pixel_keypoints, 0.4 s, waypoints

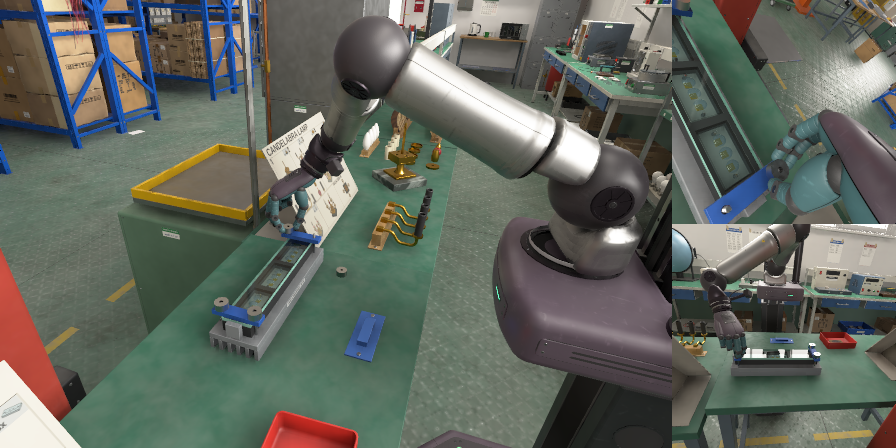R -111 3 924, -4 88 48, -97 7 -22, 17, tips 14 30 124, 24 62 125, 5 61 125, -11 42 56, -22 42 51. Base. Camera 1376, 4 -87 -49

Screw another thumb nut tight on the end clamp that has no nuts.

R451428498455503489449497510t503517495i498492497m500492497r500500500l501499501 B500500500
